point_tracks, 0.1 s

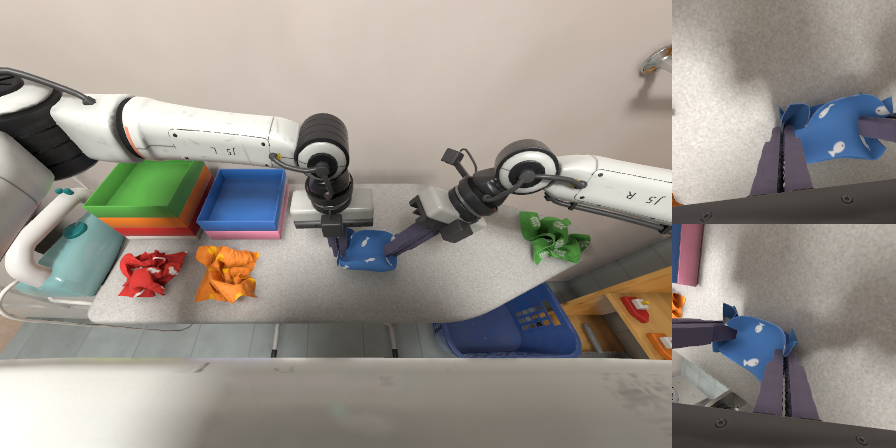R 119 56 478, -51 52 69, 85 21 48, 4. L 8 55 483, 9 57 81, 100 -3 -9, 3. Base. Head 0 55. Camera 1345, 0 -57 -82
0: (437.3, 219.8, 0.396)
1: (386.7, 248.5, 0.473)
2: (395.0, 250.2, 0.484)
10: (333.3, 215.3, 0.385)
11: (343.9, 248.6, 0.482)
12: (333.3, 248.8, 0.484)
base: (0.000, 0.000, 0.000)
head: (0.001, 0.959)

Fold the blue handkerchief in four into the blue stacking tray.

0: (437.2, 210.1, 0.375)
1: (384.7, 240.5, 0.455)
2: (394.5, 242.8, 0.467)
10: (327.9, 202.7, 0.366)
11: (341.6, 240.1, 0.462)
12: (332.0, 240.6, 0.464)
head: (-0.001, 0.958)
